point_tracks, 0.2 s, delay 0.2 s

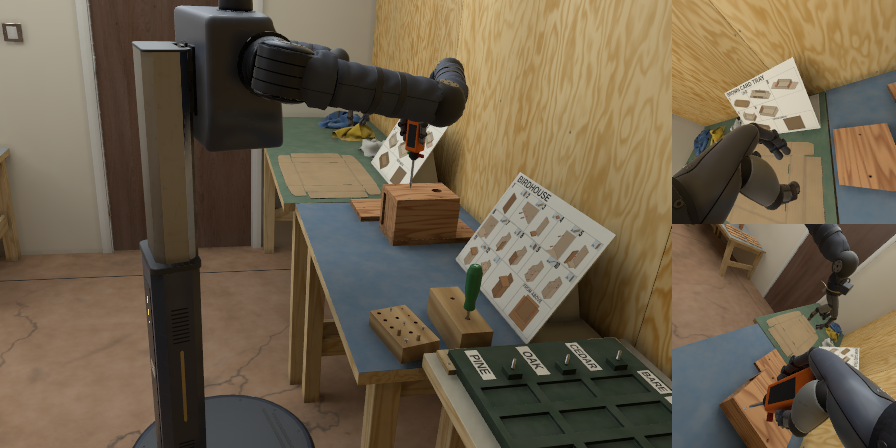R 211 -238 1605, -1 90 43, -55 -37 75, 35, tips 4 20 123, 22 67 125, 5 73 125, -13 76 122, -28 68 109. L 71 -343 1940, -11 93 36, -73 17 -66, 40, tips 15 -19 124, 24 -74 125, 7 -75 126, -10 -40 66, -22 -39 59. Base. Camera 723, 6 -92 -39
0: (414.3, 93.8, 1.553)
1: (417.7, 139.7, 1.584)
2: (404.8, 134.5, 1.626)
3: (0.004, 0.020, 0.123)
4: (0.022, 0.067, 0.125)
5: (0.005, 0.073, 0.125)
6: (-0.013, 0.076, 0.122)
7: (-0.028, 0.068, 0.109)
10: (360.8, 83.9, 1.896)
11: (349.9, 120.7, 1.920)
12: (362.5, 119.8, 1.959)
13: (0.015, -0.019, 0.124)
14: (0.024, -0.074, 0.125)
15: (0.007, -0.075, 0.126)
16: (-0.010, -0.040, 0.066)
17: (-0.022, -0.039, 0.059)
base: (0.000, 0.000, 0.000)

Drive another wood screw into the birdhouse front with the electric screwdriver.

0: (414.5, 93.9, 1.554)
1: (416.1, 139.0, 1.591)
2: (406.8, 135.3, 1.621)
3: (0.009, 0.057, 0.111)
4: (0.020, 0.048, 0.118)
5: (0.004, 0.061, 0.122)
6: (-0.012, 0.071, 0.120)
10: (361.0, 84.3, 1.897)
11: (350.0, 121.1, 1.921)
12: (362.7, 120.2, 1.960)
16: (-0.010, -0.041, 0.066)
